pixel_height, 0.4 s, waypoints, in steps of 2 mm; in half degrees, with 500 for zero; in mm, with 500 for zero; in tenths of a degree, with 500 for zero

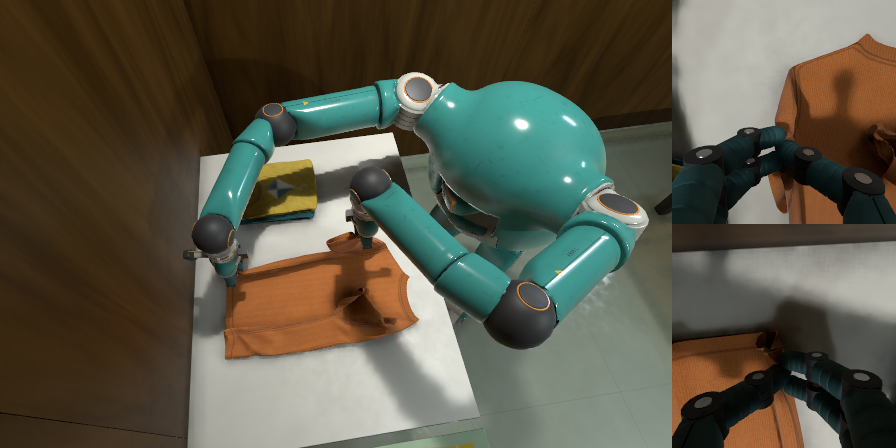R -261 830 384, -11 98 15, -9 -16 98, 0, tips 0 -4 142, 12 6 145, -12 6 145. L 44 772 444, -1 98 17, 11 17 -98, 0, tips 0 3 142, 12 -7 145, -12 -7 145. Base. Camera 1660, -2 85 52, 100 2 0

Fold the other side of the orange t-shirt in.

R233273417506500504500t500516491i500487493m500486493 L365242450500500500500t500485492i500514493m500515493 B500500500
